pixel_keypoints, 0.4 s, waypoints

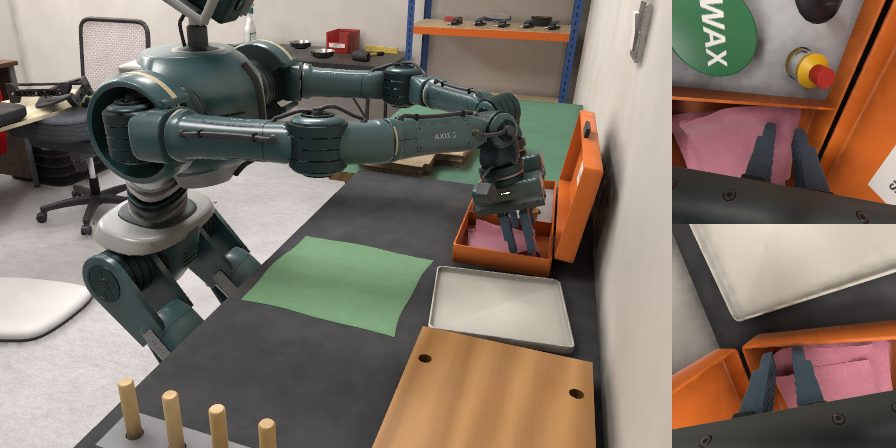R 320 38 996, 31 91 27, -88 17 44, 18. L 354 -9 1097, 28 94 20, 88 -17 -44, 18. Base. Camera 494, 1 -91 -42

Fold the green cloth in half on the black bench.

R660423511 L664392503688480503667485503 B500500500
